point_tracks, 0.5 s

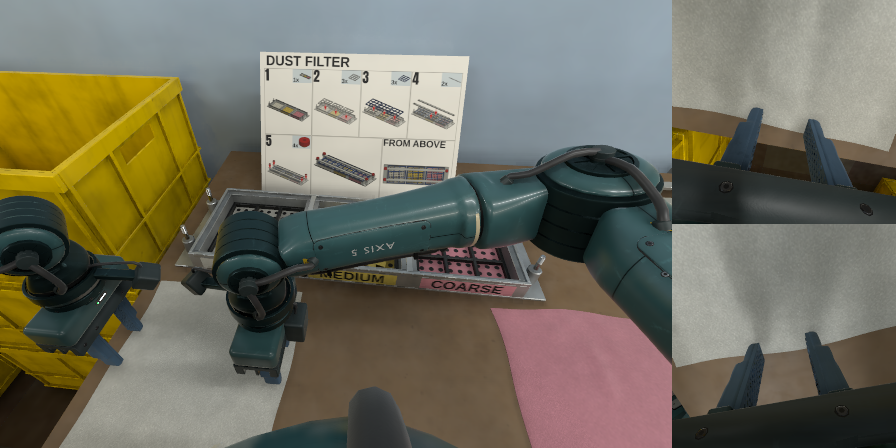R -80 180 442, -1 74 68, 9 -67 73, 41. L -300 163 459, 0 73 68, -10 68 -73, 40. Base. Head 6 43. Camera 464, 0 -73 -68
0: (263.5, 306.1, 0.361)
1: (270.8, 379.1, 0.420)
2: (280.9, 335.4, 0.464)
10: (74.9, 288.6, 0.377)
11: (108.3, 360.5, 0.437)
12: (133.2, 320.2, 0.481)
base: (0.000, 0.000, 0.000)
head: (0.099, 0.751)

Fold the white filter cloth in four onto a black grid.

0: (264.2, 309.0, 0.369)
1: (271.3, 380.2, 0.428)
2: (281.2, 337.2, 0.472)
10: (79.0, 294.2, 0.383)
11: (111.5, 364.5, 0.443)
12: (135.7, 324.3, 0.487)
